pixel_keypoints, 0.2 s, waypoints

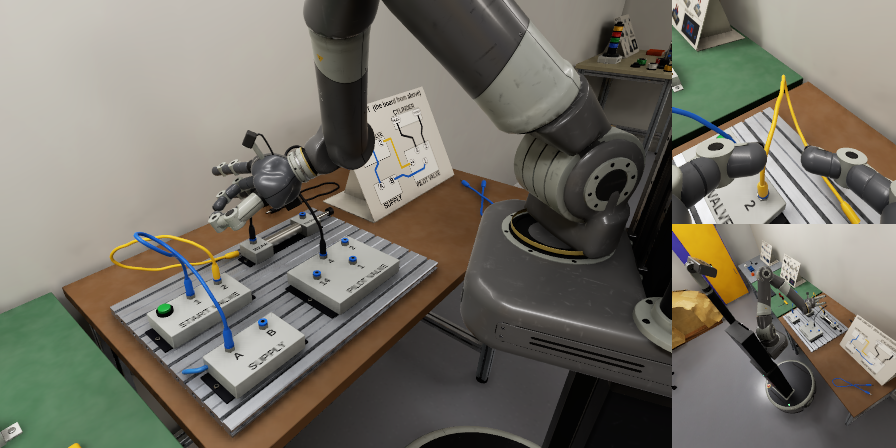R -227 -20 825, -88 45 15, -12 -51 85, 26, tips 0 -26 157, 30 124 157, 0 23 160, -30 125 157. Base. Camera 590, -1 -87 -50

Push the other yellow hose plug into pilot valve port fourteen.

R420405510376478513376459517t500500500m500500500r500500500 B500500500
